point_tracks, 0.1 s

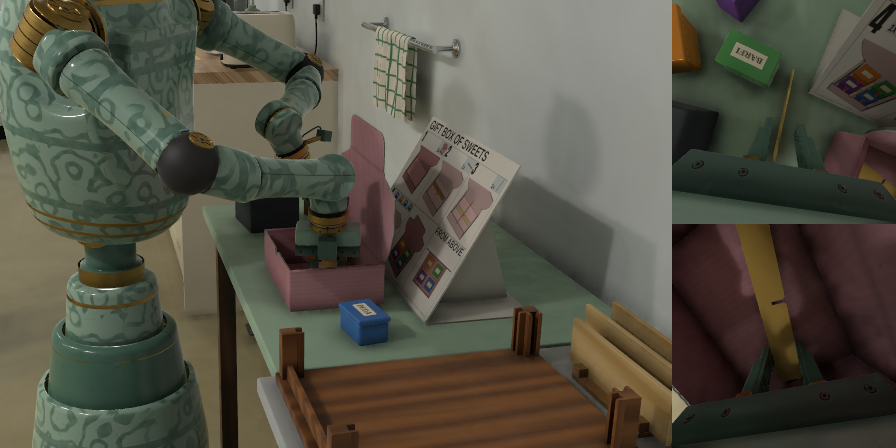R -14 113 1692, -1 90 43, 100 2 -2, 33. L -35 -24 1950, 37 82 44, 42 28 -86, 30. Base. Camera 1412, 1 -95 -30
0: (327.3, 225.4, 1.641)
1: (311.9, 286.2, 1.693)
2: (341.8, 287.0, 1.691)
10: (295.3, 161.3, 1.897)
11: (323.1, 214.4, 1.929)
12: (313.2, 207.8, 1.972)
base: (0.000, 0.000, 0.000)

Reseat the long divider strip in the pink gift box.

0: (324.8, 220.0, 1.638)
1: (312.5, 281.0, 1.691)
2: (336.8, 281.9, 1.688)
10: (295.1, 161.1, 1.897)
11: (322.9, 214.2, 1.929)
12: (313.0, 207.6, 1.972)
